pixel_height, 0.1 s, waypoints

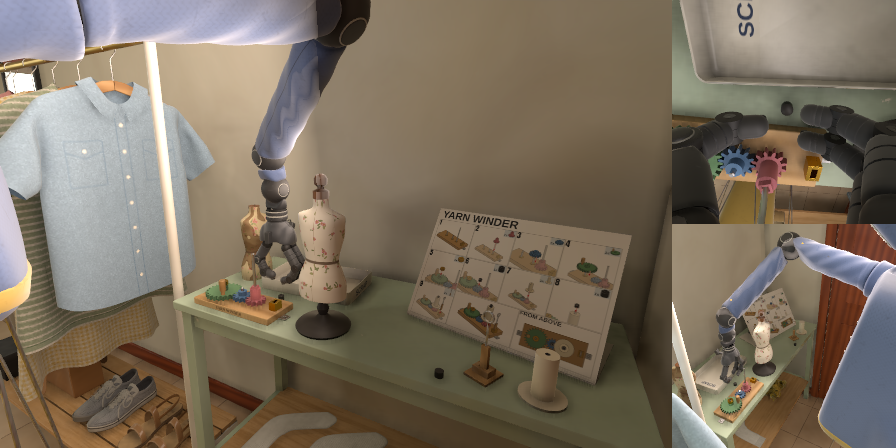R -166 409 1007, 0 100 1, 89 0 -46, 30, tips 0 -27 158, 15 25 160, -15 26 160. Base. Camera 469, 0 24 97, 100 1 0

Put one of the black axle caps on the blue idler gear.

R279283049500501501493t500507498i500495498m500495498 B500500501
